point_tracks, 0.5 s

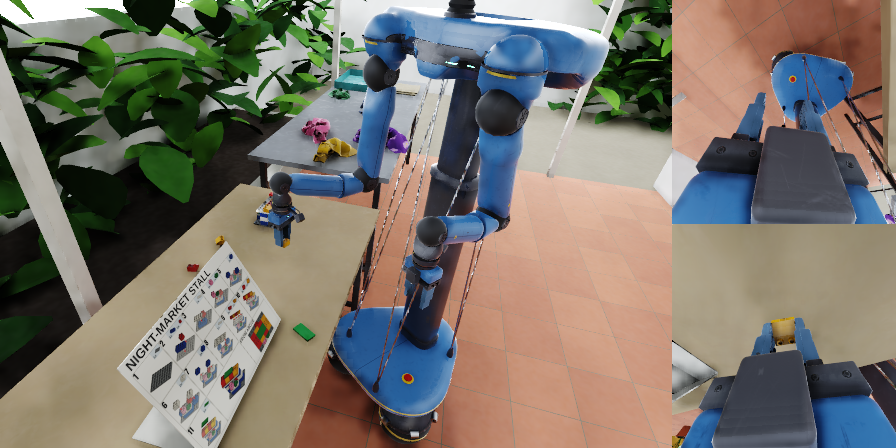R -188 56 1364, -5 84 54, 52 -44 73, 30. L 225 204 1079, -5 83 55, -57 -47 67, 50. Base. Camera 898, 5 -83 -55
0: (281.0, 209.8, 1.299)
1: (277.4, 242.3, 1.346)
2: (286.2, 235.5, 1.383)
10: (423.1, 262.6, 1.013)
11: (406.9, 288.7, 1.102)
12: (424.8, 303.7, 1.055)
base: (0.000, 0.000, 0.000)

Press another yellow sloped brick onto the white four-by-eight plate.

0: (269.2, 189.2, 1.372)
1: (269.0, 219.0, 1.430)
2: (272.0, 216.4, 1.446)
10: (423.1, 262.6, 1.013)
11: (406.9, 288.7, 1.102)
12: (424.8, 303.6, 1.055)
base: (0.000, 0.000, 0.001)
